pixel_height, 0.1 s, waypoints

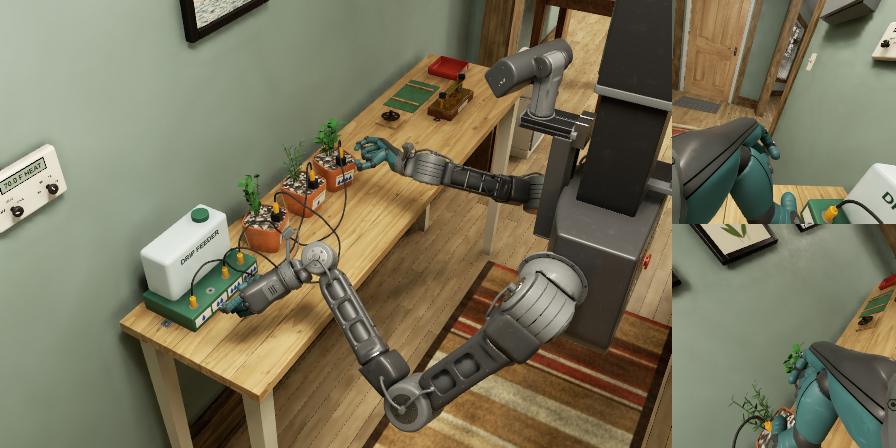R 29 1038 1578, -96 27 4, 2 -6 100, 29, tips 16 17 107, 16 78 108, 6 43 74, -10 40 66. L -250 1095 1109, -74 57 35, 46 6 89, 30, tips 16 -16 107, 16 -78 108, 6 -44 74, -10 -41 65. Base. Camera 1239, -1 63 78, 100 2 0

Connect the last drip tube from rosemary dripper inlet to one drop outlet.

done
